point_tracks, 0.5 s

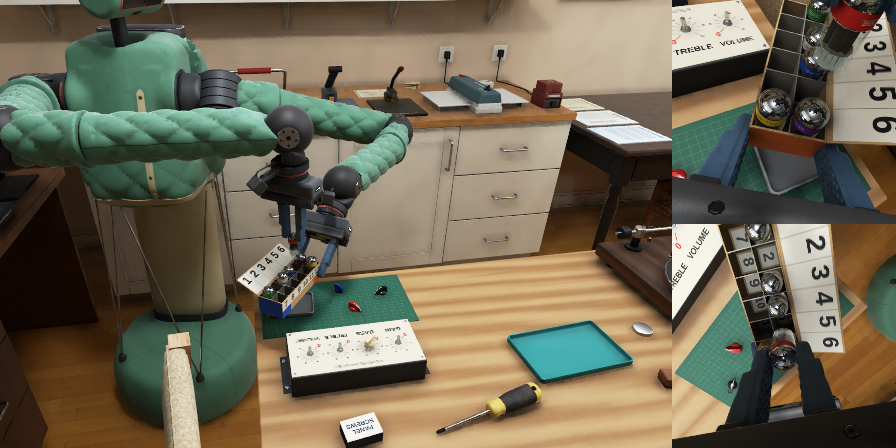R -84 17 940, 0 87 49, -90 -22 38, 21. L -58 93 1012, -35 87 -34, -90 -22 37, 51. Camera 677, 0 -87 -49
0: (289.7, 175.5, 0.881)
1: (301.5, 233.9, 0.932)
2: (283.3, 229.2, 0.948)
10: (327.5, 217.5, 1.052)
11: (293.0, 262.7, 1.025)
12: (322.4, 271.0, 0.999)

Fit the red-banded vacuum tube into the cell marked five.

0: (290.6, 188.4, 0.893)
1: (301.3, 245.1, 0.945)
2: (285.1, 240.8, 0.959)
10: (327.6, 217.4, 1.052)
11: (294.7, 263.0, 1.023)
12: (320.7, 270.4, 1.000)
